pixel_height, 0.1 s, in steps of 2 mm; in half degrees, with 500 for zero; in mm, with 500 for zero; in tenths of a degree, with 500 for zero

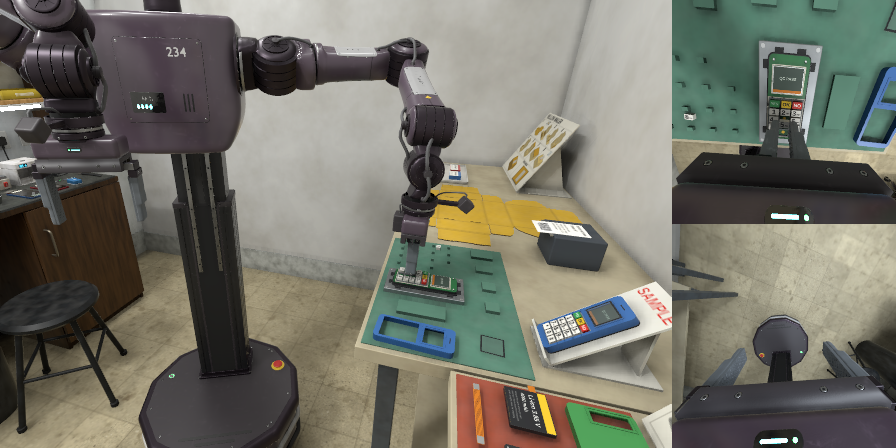R -370 218 525, 0 100 0, -99 0 -16, 110. L 166 375 653, 0 100 0, -30 0 -96, 13. Base. Camera 1276, 1 40 92, 100 -2 0

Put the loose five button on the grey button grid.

R099213529500500500500 L411265450500500500497 B500500500
